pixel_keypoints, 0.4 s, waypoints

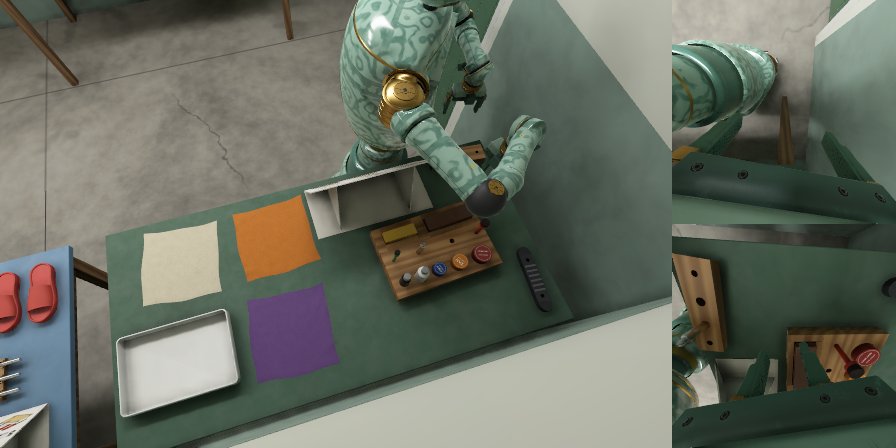R 484 -152 1196, -16 46 87, 53 78 -32, 42. L 475 -438 1437, 0 39 92, 100 -5 2, 110. Base. Camera 2000, 0 -39 -92

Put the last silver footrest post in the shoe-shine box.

R646340570623364566628386564 L633294500 B500500500
